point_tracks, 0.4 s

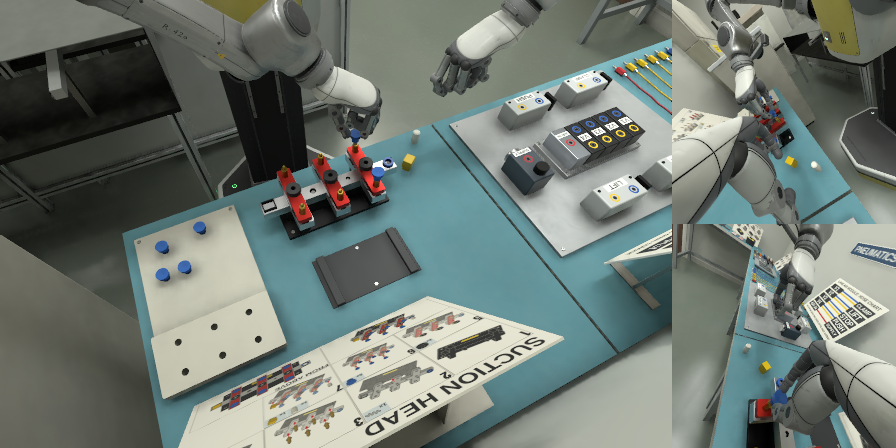R 37 -172 702, 4 51 86, 100 6 -8, 7, tips 16 34 133, 17 66 135, 7 48 68, -11 47 60. L 233 -261 726, 0 51 86, 90 -37 22, 28, tips 15 -20 122, 16 -82 123, 7 -47 80, -11 -43 71. Base. Camera 642, 0 -51 -86
0: (355.5, 77.0, 0.599)
1: (347.6, 131.0, 0.703)
2: (362.0, 131.6, 0.701)
3: (0.016, 0.034, 0.133)
4: (0.017, 0.066, 0.135)
5: (0.007, 0.048, 0.068)
6: (-0.011, 0.047, 0.060)
10: (475.0, 29.4, 0.623)
11: (465.6, 85.0, 0.731)
12: (444.9, 92.2, 0.721)
13: (0.015, -0.020, 0.122)
14: (0.016, -0.082, 0.123)
15: (0.007, -0.047, 0.080)
16: (-0.011, -0.043, 0.071)
base: (0.000, 0.000, 0.000)

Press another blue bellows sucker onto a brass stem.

0: (356.4, 80.3, 0.604)
1: (350.3, 133.4, 0.708)
2: (360.9, 133.9, 0.706)
3: (0.017, 0.051, 0.127)
4: (0.020, 0.050, 0.130)
6: (-0.011, 0.046, 0.061)
10: (475.0, 29.2, 0.623)
11: (465.7, 84.8, 0.731)
12: (445.0, 92.1, 0.721)
13: (0.014, -0.019, 0.122)
14: (0.016, -0.081, 0.123)
